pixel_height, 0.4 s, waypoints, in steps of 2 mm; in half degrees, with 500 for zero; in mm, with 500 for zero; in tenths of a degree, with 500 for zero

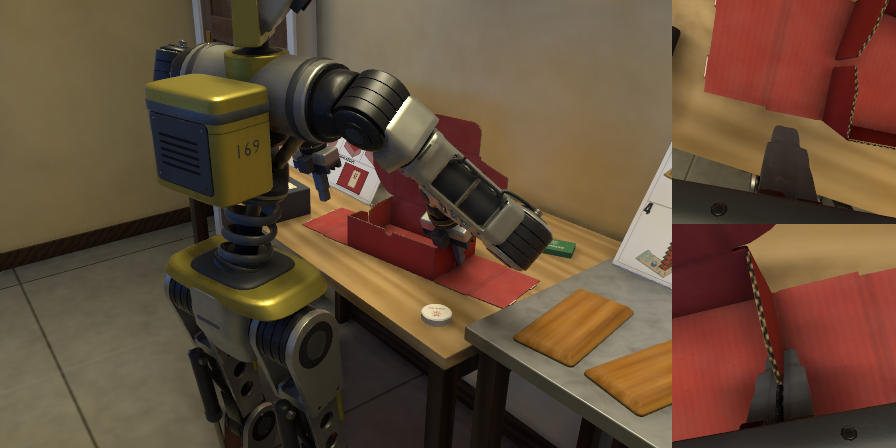R 259 636 1198, 30 90 32, 72 0 -69, 2. L -34 550 1350, 19 98 6, 72 -9 -69, 0. Base. Camera 1461, -1 42 91, 100 1 0

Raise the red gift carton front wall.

R460258412507501507498 L304216427510494466500 B500500500
